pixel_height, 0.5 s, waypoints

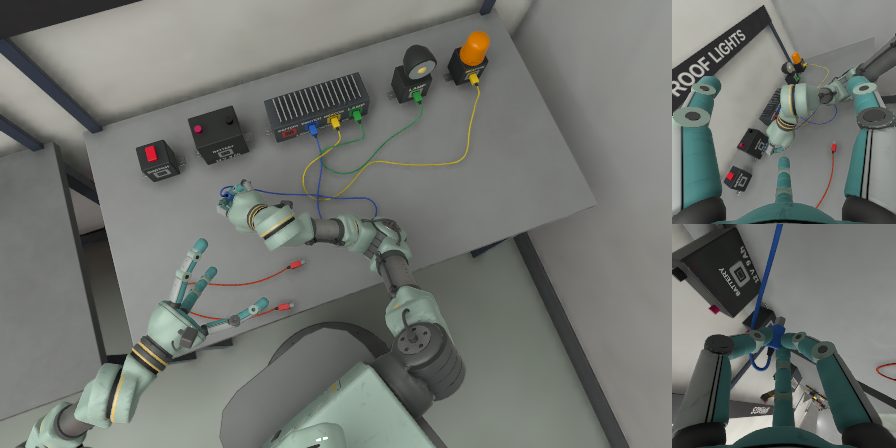R -234 1009 318, -58 68 45, -37 26 -89, 6, tips 0 -22 146, 5 2 146, -5 2 146. L -179 767 109, 59 20 78, 80 1 -60, 142, tips 0 82 147, 71 -41 147, -71 -41 147. Base. Camera 1129, 2 97 25, 100 -2 0

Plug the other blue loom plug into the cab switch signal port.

R205201101542473496519t500524487i470484473m530484473 L223274362500500500500 B500500500
